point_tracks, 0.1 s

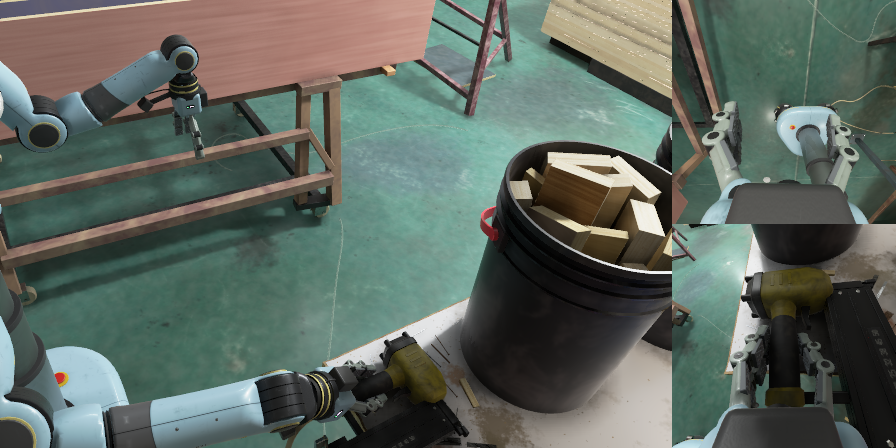R 60 272 965, 60 14 78, 51 68 -52, 35. L -345 -189 1395, -4 76 65, 48 59 -66, 100. Camera 1645, 10 -74 -66
0: (326.5, 393.0, 0.871)
1: (362.1, 373.2, 0.979)
2: (380.2, 400.9, 0.951)
10: (184.9, 99.4, 1.317)
11: (199.1, 157.1, 1.355)
12: (183.4, 132.3, 1.434)

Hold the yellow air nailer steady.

0: (331.7, 392.5, 0.850)
1: (371.2, 375.2, 0.952)
2: (377.4, 386.3, 0.944)
10: (188.0, 100.0, 1.310)
11: (204.4, 157.6, 1.342)
12: (191.2, 135.5, 1.426)
